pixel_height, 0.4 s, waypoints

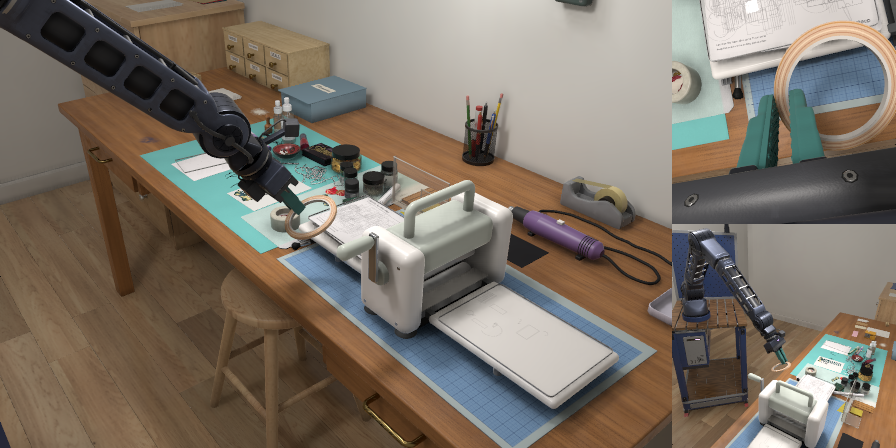R -82 549 997, 46 82 35, 60 0 -80, 11. Camera 705, -1 51 86, 100 2 0

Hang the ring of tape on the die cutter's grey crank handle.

R271244176529500461489
